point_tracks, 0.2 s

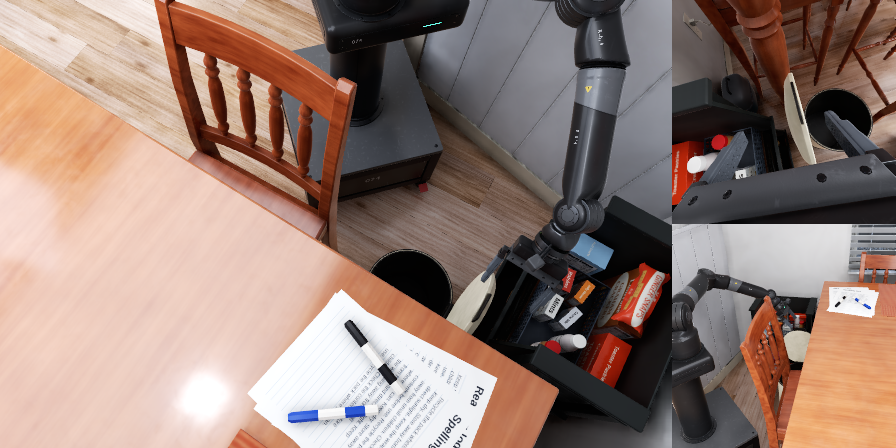R 380 148 1029, -38 74 56, -83 -54 15, 110. Camera 1667, 0 -31 -95
0: (543.6, 251.8, 0.963)
1: (535.7, 307.3, 1.020)
2: (483.1, 274.0, 1.039)

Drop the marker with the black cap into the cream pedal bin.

0: (549.0, 242.8, 0.912)
1: (529.8, 295.8, 0.973)
2: (493.2, 268.6, 0.993)
